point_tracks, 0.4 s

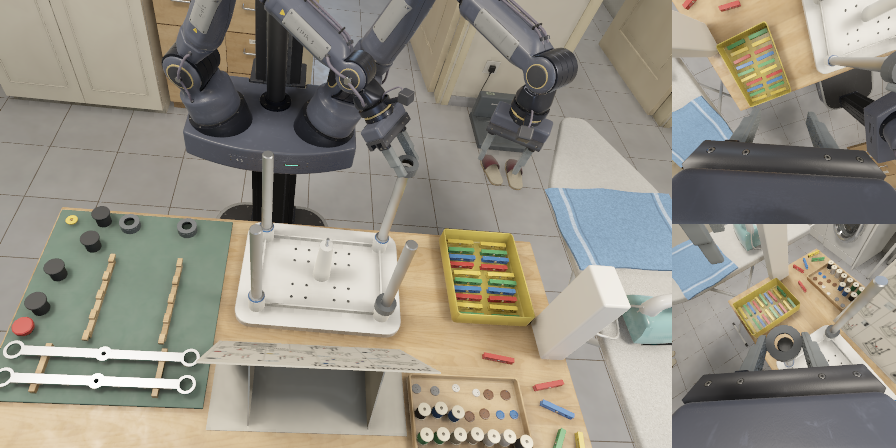R 153 -130 1039, 51 77 39, -52 64 -57, 49. L 349 -135 1021, -13 60 79, -89 -42 18, 66. Base. Camera 1061, 13 -60 -79
0: (379.5, 115.4, 0.993)
1: (412.6, 154.0, 1.059)
2: (398.6, 171.9, 1.020)
10: (523.7, 115.7, 0.927)
11: (479.9, 151.7, 1.029)
12: (518.2, 167.7, 1.014)
base: (0.000, 0.000, 0.000)

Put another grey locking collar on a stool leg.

0: (377.8, 119.2, 1.001)
1: (409.2, 159.2, 1.063)
2: (398.5, 173.0, 1.033)
10: (523.6, 115.7, 0.927)
11: (479.9, 151.6, 1.029)
12: (518.2, 167.7, 1.014)
